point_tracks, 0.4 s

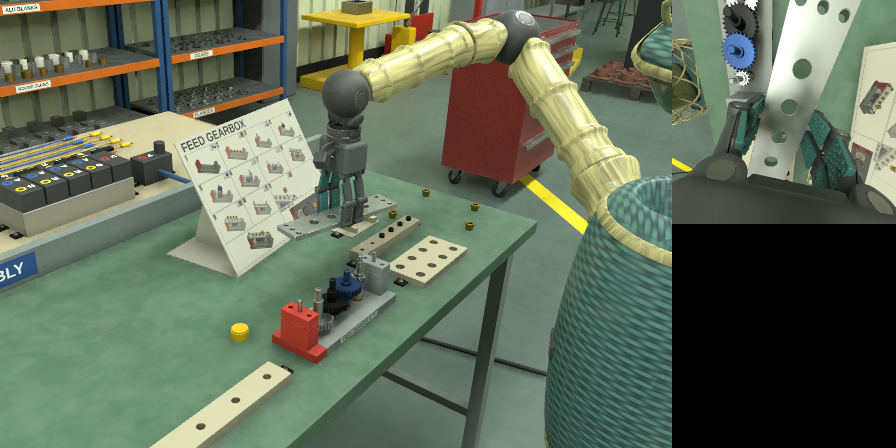R 8 -27 1287, -4 90 44, -64 -36 68, 58. Base. Camera 1527, 4 -90 -44
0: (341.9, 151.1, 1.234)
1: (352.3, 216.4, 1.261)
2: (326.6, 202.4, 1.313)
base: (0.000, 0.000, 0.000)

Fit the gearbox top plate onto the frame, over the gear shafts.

0: (321.2, 168.9, 1.160)
1: (333.2, 235.8, 1.194)
2: (304.7, 224.4, 1.230)
